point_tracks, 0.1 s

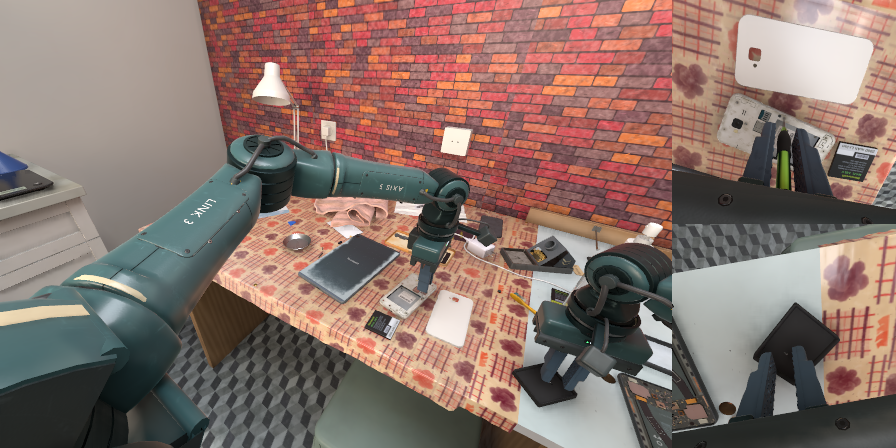R 348 238 434, 0 87 50, -89 -23 40, 18. L 186 120 577, 1 86 51, -55 43 -71, 18. Base. Head 35 30. Camera 455, 0 -86 -51
0: (592.4, 322.3, 0.375)
1: (572.2, 380.5, 0.427)
2: (543.0, 369.7, 0.442)
10: (434.4, 232.3, 0.516)
11: (421.4, 286.3, 0.564)
12: (427.3, 275.8, 0.591)
base: (0.000, 0.000, 0.000)
head: (0.611, 0.532)

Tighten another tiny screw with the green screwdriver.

0: (592.0, 322.7, 0.375)
1: (571.8, 382.2, 0.426)
2: (542.4, 368.0, 0.446)
10: (433.8, 234.1, 0.518)
11: (425.4, 288.7, 0.563)
12: (422.0, 276.2, 0.595)
